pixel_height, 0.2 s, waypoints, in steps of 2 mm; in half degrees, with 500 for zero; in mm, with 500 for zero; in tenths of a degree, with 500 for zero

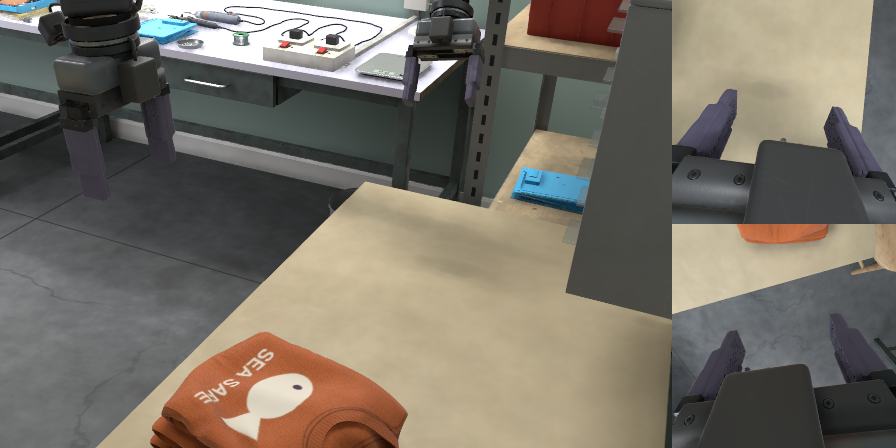R -198 315 695, 9 100 1, -49 5 -87, 87. L 176 368 1119, -14 75 -64, -90 18 40, 90. Base. Camera 1366, 2 47 88, 100 -4 0

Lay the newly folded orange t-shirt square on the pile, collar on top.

R127160529499493506500 L438096499500500500500 B500500500
